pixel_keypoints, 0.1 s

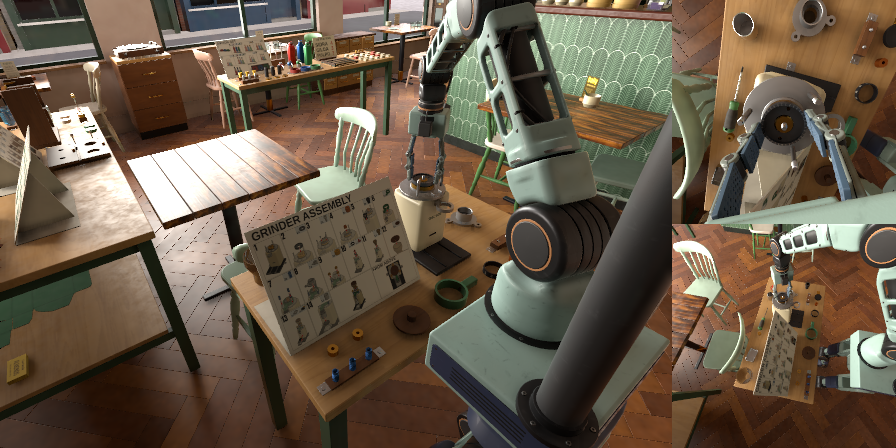R 249 -143 1068, 4 83 56, 91 21 -37, 62. Base. Camera 734, -3 -82 -57

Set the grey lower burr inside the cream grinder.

R590364501574421499599428503 B500500500
